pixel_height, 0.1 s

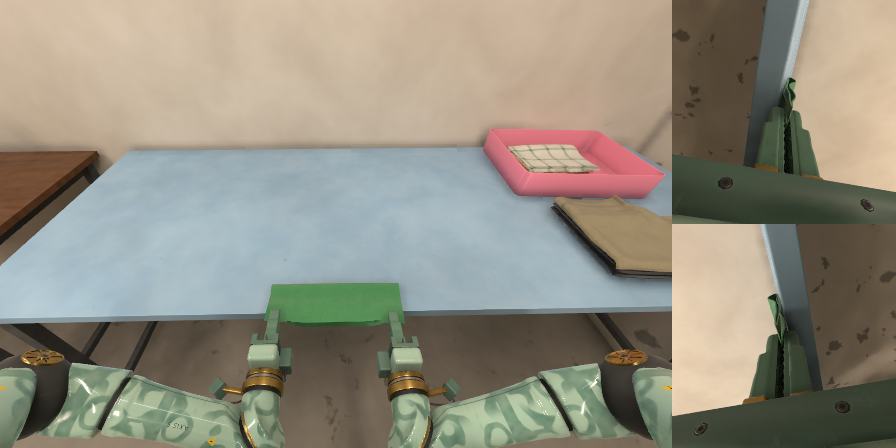R 120 543 302, -1 9 100, 1 100 -9, 3. L -129 542 306, -3 11 99, 2 -99 11, 3. Base. Head 0 42. Camera 551, 0 67 74, 100 0 0

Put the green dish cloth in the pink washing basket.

R393315017494501500497 L274313018494500500497 E500499
